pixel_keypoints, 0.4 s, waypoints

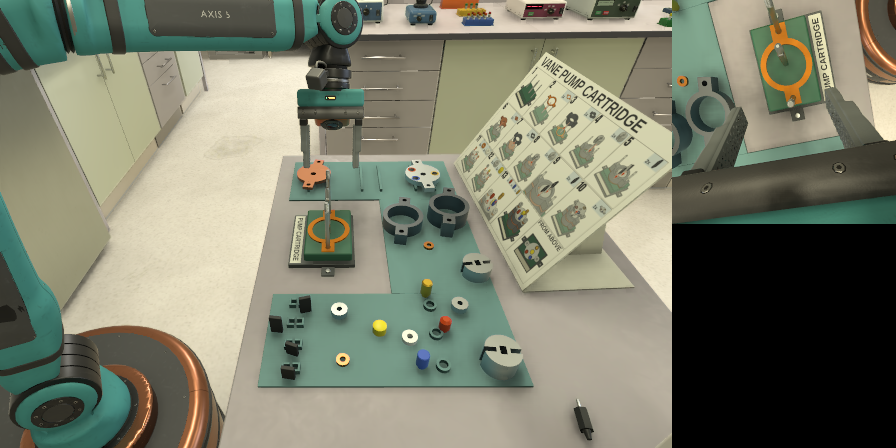R -9 -112 710, 0 96 27, -100 -1 2, 76. Camera 496, -1 -78 -63

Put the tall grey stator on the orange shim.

R588318480608427500548408549
